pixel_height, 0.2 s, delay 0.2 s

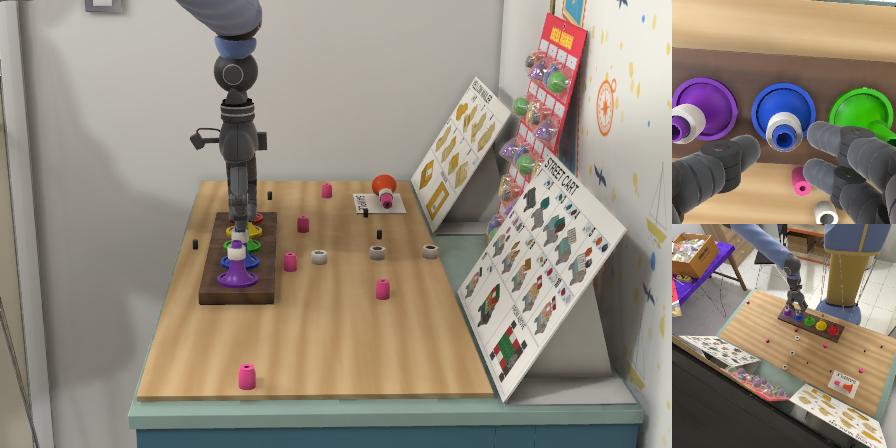R -165 567 1778, 2 100 1, -5 -1 100, 33, tips 0 -29 177, 15 26 178, -15 26 179. Base. Camera 695, 0 31 95, 100 -1 0

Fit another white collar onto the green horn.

R276209129501500501515t500493500i500508500m500508499 B500500500
